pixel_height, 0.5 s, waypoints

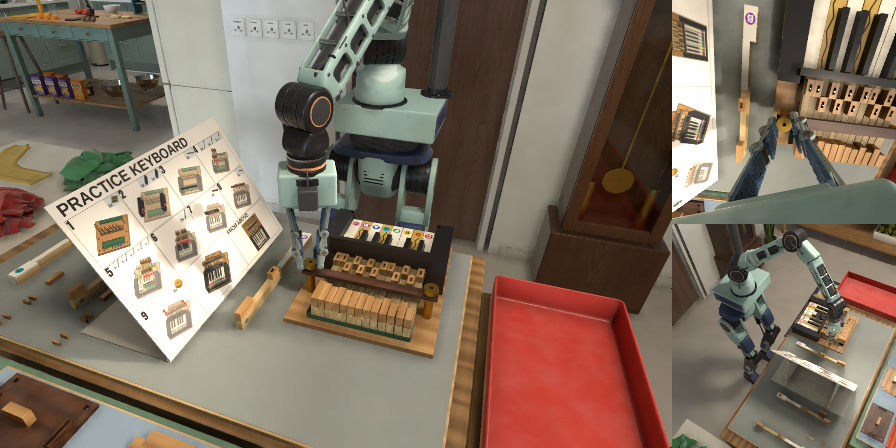R -47 475 636, 0 100 0, 100 0 8, 23. Base. Camera 579, 0 54 84, 100 0 0

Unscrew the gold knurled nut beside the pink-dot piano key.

R309255105499420500488 B500500500
